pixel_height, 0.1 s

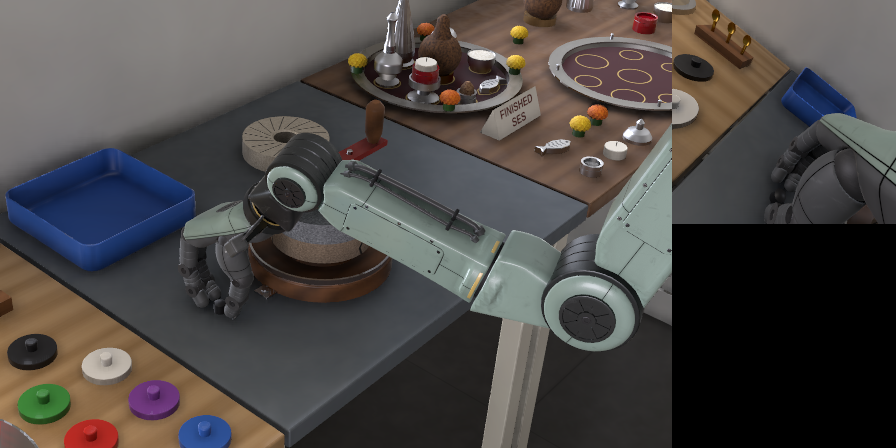R -115 834 1092, 0 100 0, -76 0 65, 24, tips 19 33 148, 30 75 150, 8 77 150, -13 50 73. Base. Camera 854, 2 55 84, 100 -4 0

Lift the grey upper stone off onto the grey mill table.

R217297021500500500501t500502500i500502500m500501500r500499506 B500500500
